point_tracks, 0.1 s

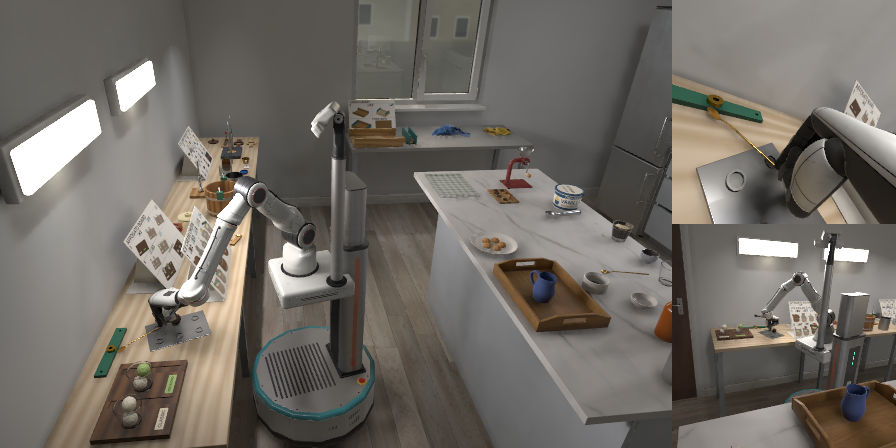R -691 391 1822, -25 78 57, -84 -47 28, 0, tips 30 63 114, 24 68 177, 8 62 106, -14 57 94, -31 55 84. Base. Camera 1242, 1 -88 -47
0: (161.3, 301.1, 1.754)
1: (162.1, 323.3, 1.819)
2: (158.4, 320.6, 1.825)
3: (0.030, 0.063, 0.114)
4: (0.024, 0.068, 0.177)
5: (0.008, 0.062, 0.106)
6: (-0.014, 0.057, 0.094)
7: (-0.031, 0.055, 0.084)
base: (0.000, 0.000, 0.000)

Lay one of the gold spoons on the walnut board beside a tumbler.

0: (160.7, 300.5, 1.756)
1: (162.5, 323.5, 1.819)
2: (158.8, 321.0, 1.825)
5: (0.009, 0.062, 0.106)
